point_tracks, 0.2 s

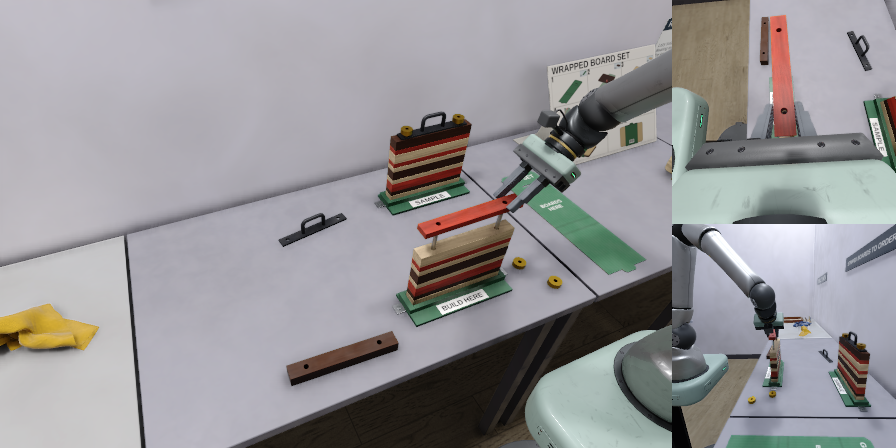R 331 -47 844, -64 71 30, -39 -64 67, 29. Camera 777, -1 -74 -68
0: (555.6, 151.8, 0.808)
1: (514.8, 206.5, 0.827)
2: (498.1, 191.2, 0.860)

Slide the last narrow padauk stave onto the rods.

0: (554.7, 153.8, 0.809)
1: (509.0, 203.8, 0.839)
2: (501.9, 197.1, 0.853)
